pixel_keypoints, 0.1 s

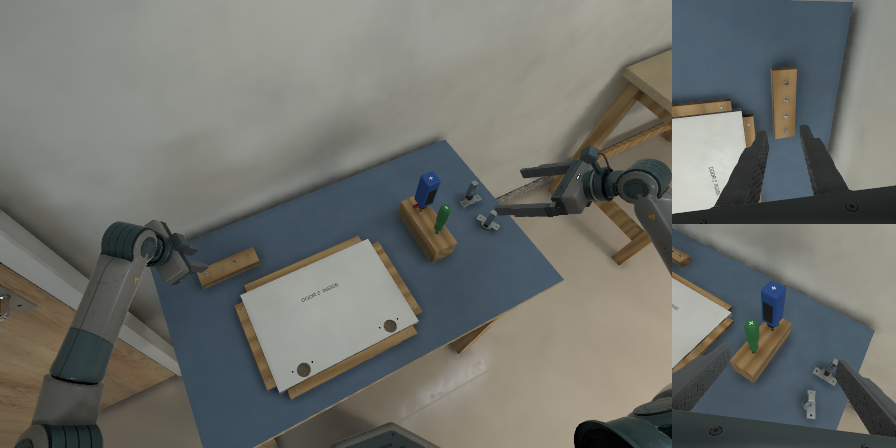R 424 -78 977, -57 0 82, 61 -67 42, 128. L -331 84 978, 13 19 97, -56 -79 23, 38. Base. Camera 1086, 1 -52 -85

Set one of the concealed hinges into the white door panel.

R726452560666490562691434556 L344534561360541552369566549 B500500500
